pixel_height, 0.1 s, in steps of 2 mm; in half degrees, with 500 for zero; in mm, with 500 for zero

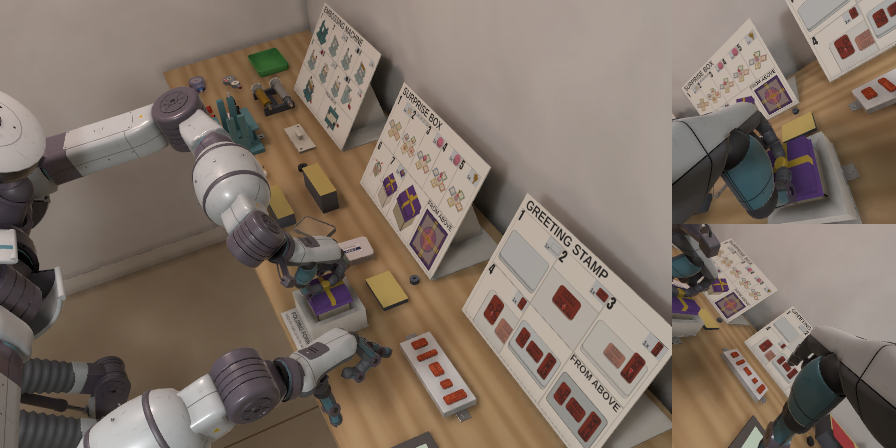R -80 970 740, 41 91 10, 66 -37 66, 83, tips 22 -13 152, 22 125 154, 9 55 92. L -156 1070 1072, -1 99 11, -81 5 -59, 5, tips 25 -39 134, 27 -74 135, 9 -55 81. Camera 2011, -8 64 76, 99 12 0

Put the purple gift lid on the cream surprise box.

R360381521500500500501t500500500i500504498m500500500 L325287468500500500495t501496499i501503499m500500500
